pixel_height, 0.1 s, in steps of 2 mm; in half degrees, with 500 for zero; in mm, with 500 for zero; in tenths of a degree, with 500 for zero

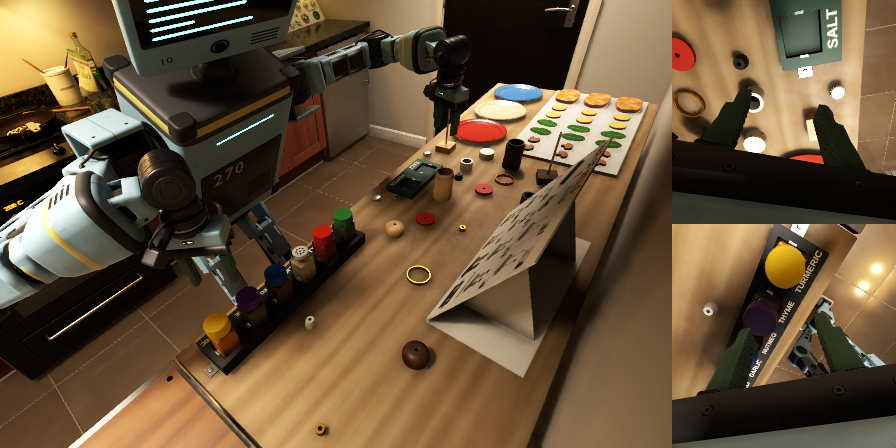R -268 461 437, 1 100 0, -100 1 0, 58. L 274 491 1001, 0 100 -1, -45 1 89, 61. Base. Camera 1479, -7 64 77, 99 10 0

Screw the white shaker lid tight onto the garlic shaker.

R185287514500500500500 L461129484500454500503
